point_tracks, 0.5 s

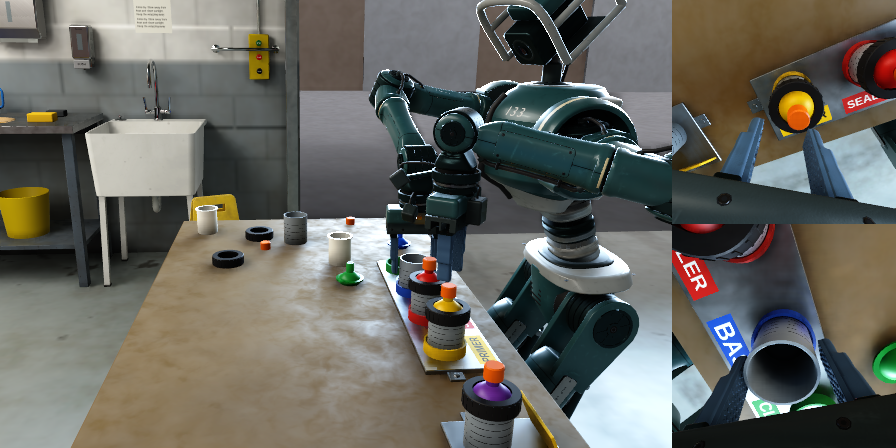R 153 83 1207, 0 96 29, -100 -1 3, 64. L 173 66 935, -1 96 29, 50 -25 83, 39. Base. Camera 490, 1 -96 -29
0: (415.0, 206.5, 1.172)
1: (434.2, 265.7, 1.206)
2: (391.4, 265.4, 1.208)
10: (454.2, 189.9, 0.899)
11: (455.8, 260.9, 0.959)
12: (442.3, 272.8, 0.910)
base: (0.000, 0.000, 0.000)

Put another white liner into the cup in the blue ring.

0: (415.0, 201.4, 1.169)
1: (436.7, 260.9, 1.202)
2: (389.1, 260.6, 1.205)
10: (450.7, 188.1, 0.909)
11: (455.8, 256.3, 0.980)
12: (435.4, 273.4, 0.906)
